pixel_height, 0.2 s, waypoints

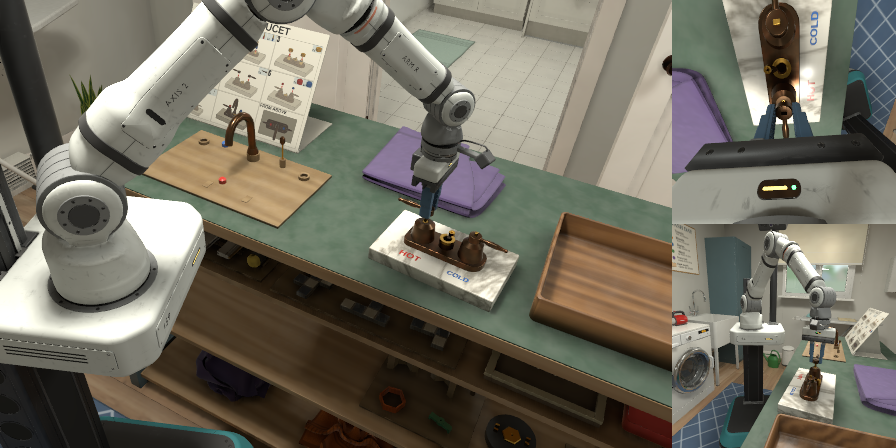R 216 636 880, 1 100 0, -52 0 -86, 23. Base. Camera 753, 3 61 79, 100 -6 0

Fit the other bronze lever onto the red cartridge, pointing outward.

R427211106500500500477 B500500500
